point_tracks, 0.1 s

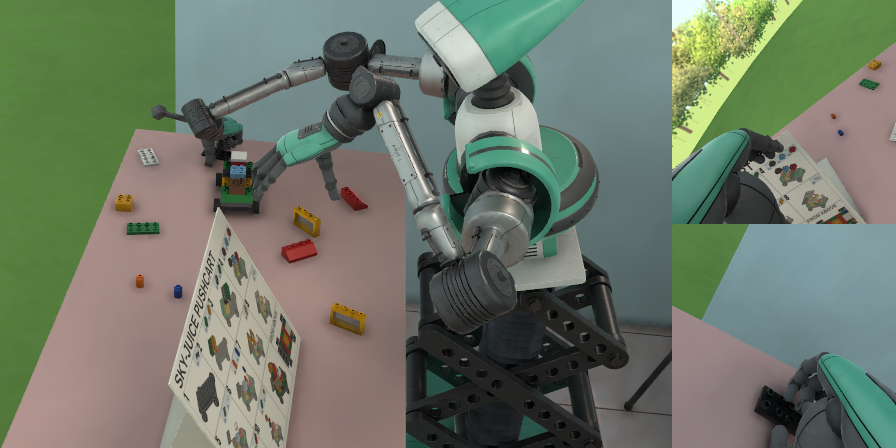R -262 -153 2395, -2 69 72, 31 -68 66, 17, tips 16 21 106, 18 64 108, 6 43 74, -10 41 66, -22 39 59. L -61 -54 1712, -8 82 57, 100 10 0, 96, tips 15 12 123, 21 -106 124, 4 -106 125, -12 -107 122, -28 -104 102. Base. Camera 1251, 8 -82 -57
0: (213.3, 112.5, 2.308)
1: (213.5, 159.4, 2.382)
2: (219.9, 148.6, 2.407)
3: (0.016, 0.021, 0.106)
4: (0.018, 0.064, 0.108)
5: (0.006, 0.043, 0.074)
6: (-0.010, 0.041, 0.066)
7: (-0.022, 0.039, 0.059)
10: (301.0, 122.9, 1.644)
11: (332.6, 192.6, 1.712)
12: (259.8, 185.4, 1.712)
13: (0.015, 0.012, 0.123)
14: (0.021, -0.106, 0.124)
15: (0.004, -0.106, 0.125)
16: (-0.012, -0.107, 0.122)
17: (-0.028, -0.104, 0.102)
base: (0.000, 0.000, 0.000)

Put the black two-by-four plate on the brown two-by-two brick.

0: (213.3, 112.9, 2.309)
1: (213.6, 159.7, 2.384)
2: (220.0, 148.9, 2.408)
3: (0.016, 0.019, 0.106)
4: (0.018, 0.059, 0.108)
6: (-0.010, 0.040, 0.065)
7: (-0.021, 0.040, 0.059)
10: (300.9, 122.8, 1.645)
11: (332.5, 192.5, 1.713)
12: (259.7, 185.3, 1.713)
